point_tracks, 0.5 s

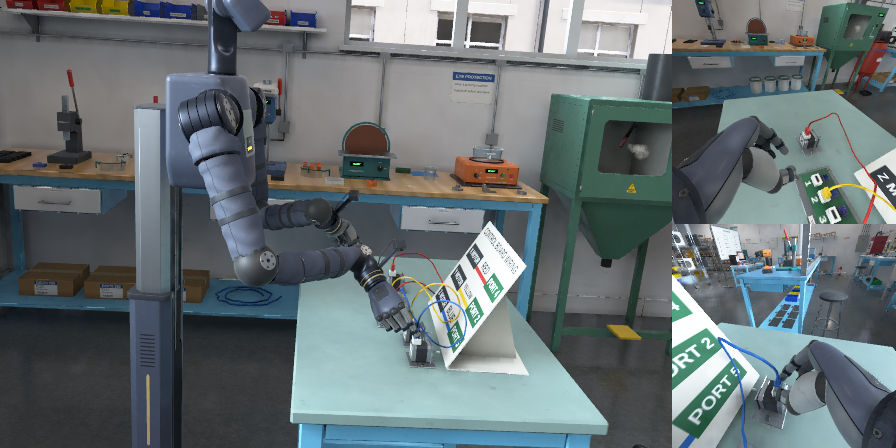R 185 251 1532, 58 80 15, 2 17 -99, 3, tips 14 34 124, 16 59 126, 7 45 62, -10 44 55, -22 43 50. L 76 77 1886, 59 77 26, 5 28 -96, 9, tips 15 -30 124, 15 -64 125, 6 -44 74, -10 -40 66, -21 -40 59. Base. Camera 679, 6 -97 -24
0: (384.6, 289.6, 1.514)
1: (413.0, 328.1, 1.543)
2: (414.4, 331.2, 1.521)
3: (0.014, 0.034, 0.124)
4: (0.016, 0.059, 0.126)
5: (0.007, 0.045, 0.062)
6: (-0.010, 0.044, 0.055)
7: (-0.022, 0.043, 0.050)
10: (336.7, 217.7, 1.855)
11: (361.6, 251.1, 1.872)
12: (360.7, 247.9, 1.900)
13: (0.015, -0.030, 0.124)
14: (0.015, -0.064, 0.125)
15: (0.006, -0.044, 0.074)
16: (-0.010, -0.040, 0.066)
17: (-0.021, -0.040, 0.059)
base: (0.000, 0.000, 0.000)

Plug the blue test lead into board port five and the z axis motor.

0: (384.6, 289.3, 1.514)
1: (413.0, 328.0, 1.542)
2: (414.3, 330.8, 1.522)
4: (0.016, 0.060, 0.126)
6: (-0.010, 0.045, 0.055)
10: (336.7, 217.7, 1.855)
11: (361.9, 252.6, 1.860)
12: (360.3, 246.5, 1.912)
13: (0.015, -0.011, 0.124)
14: (0.015, -0.083, 0.125)
17: (-0.022, -0.040, 0.059)
